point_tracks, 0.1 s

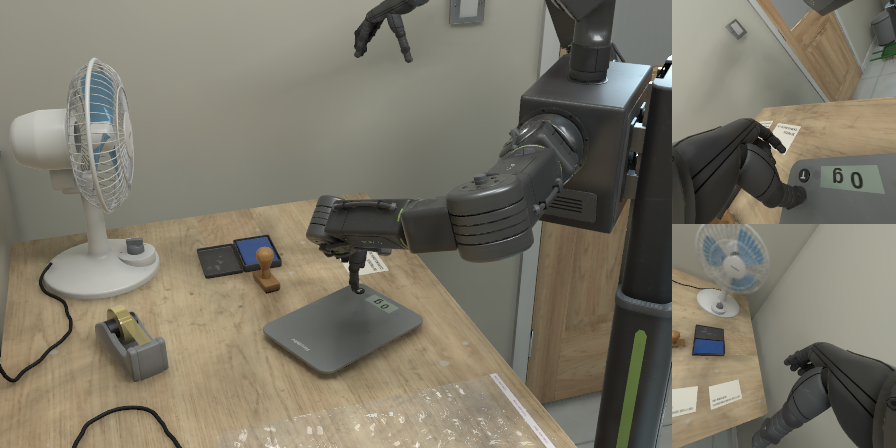R 86 -308 1499, 2 89 45, -88 -19 43, 81, tips 13 -10 103, 18 89 104, 3 90 105, -11 90 102, -24 88 86. L 38 85 1409, 6 81 59, -21 59 -78, 31, tips 13 -9 104, 12 -69 105, 5 -36 62, -8 -34 55, -18 -33 50. Camera 760, -2 -89 -45
0: (382.4, -14.0, 1.446)
1: (407.7, 56.3, 1.478)
2: (357.5, 50.6, 1.521)
3: (0.013, -0.010, 0.103)
4: (0.018, 0.089, 0.104)
5: (0.003, 0.090, 0.105)
6: (-0.011, 0.090, 0.102)
7: (-0.024, 0.088, 0.086)
10: (354.6, 215.8, 1.338)
11: (354.6, 282.3, 1.389)
12: (360.4, 263.3, 1.429)
13: (0.013, -0.009, 0.104)
14: (0.012, -0.069, 0.105)
15: (0.005, -0.036, 0.062)
16: (-0.008, -0.034, 0.055)
17: (-0.018, -0.033, 0.050)

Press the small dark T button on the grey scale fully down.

0: (382.9, -14.2, 1.446)
1: (408.1, 56.1, 1.478)
2: (357.9, 50.4, 1.521)
10: (355.2, 218.3, 1.340)
11: (355.1, 284.8, 1.391)
12: (360.8, 265.8, 1.431)
13: (0.012, -0.009, 0.104)
14: (0.013, -0.069, 0.105)
15: (0.005, -0.037, 0.062)
17: (-0.017, -0.033, 0.050)
